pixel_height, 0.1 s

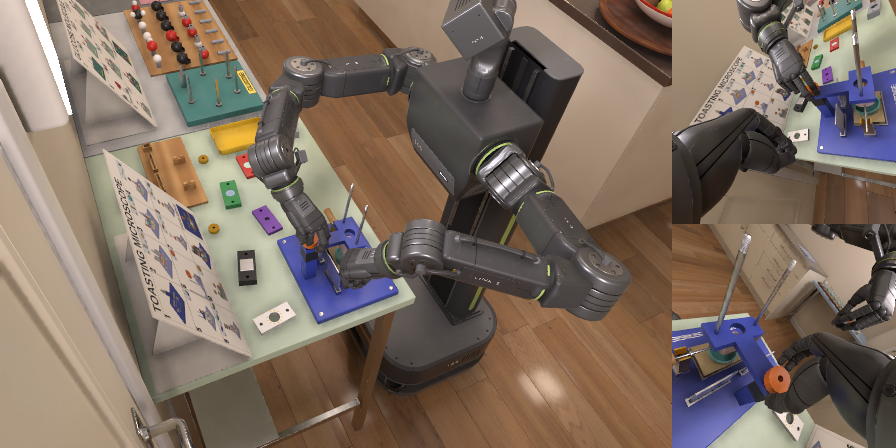R 5 900 718, 0 100 0, 75 0 -66, 40, tips 12 13 104, 20 66 105, 5 66 106, -8 33 55, -18 33 49. L 95 844 575, 0 100 0, 92 0 -39, 0, tips 12 -35 104, 20 -42 105, 5 -42 105, -8 -35 51, -18 -34 46. Base. Camera 1046, 5 76 64, 100 -6 0

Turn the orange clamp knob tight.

R309238146500500500496t500503500i500497500m500496499r500500499l501499501 L357281202t500496499i499503499m500501499r500500500l500500500 B500500500
